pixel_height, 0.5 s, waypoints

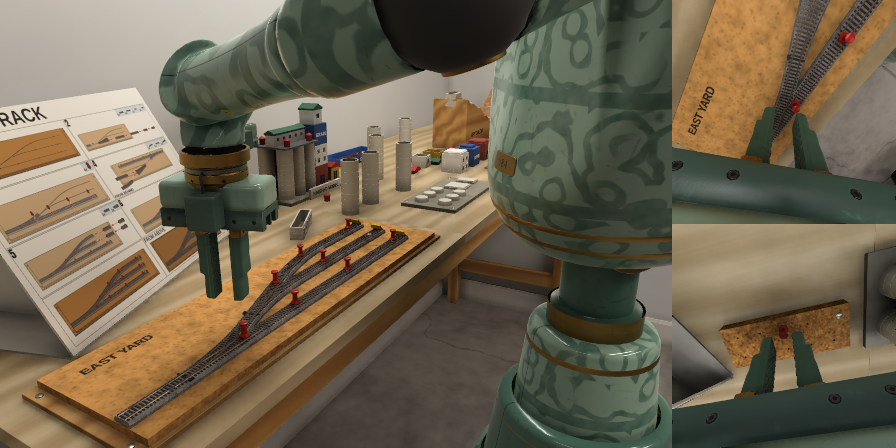R -210 271 1072, 0 100 0, 54 0 84, 20. L -125 250 550, 0 100 0, 97 0 -23, 21. Base. Camera 318, -1 31 95, 100 3 0

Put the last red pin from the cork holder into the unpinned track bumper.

R234199019501501501500 L227285068 B500500500
